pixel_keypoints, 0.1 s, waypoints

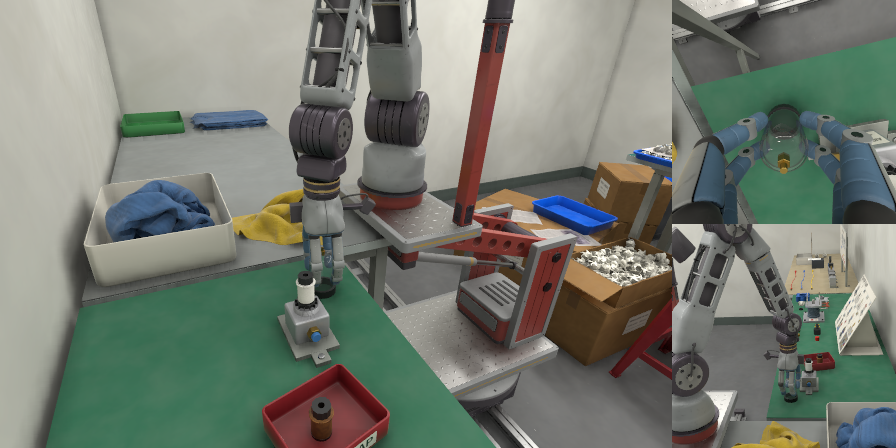R -25 83 695, -1 89 45, 21 45 -87, 35, tips 19 -25 146, 18 26 146, -18 26 146, -18 -25 146. Camera 433, 1 -89 -45

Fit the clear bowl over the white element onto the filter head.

R485476499482556494487577505t500507498i500491498m500491498r500509498
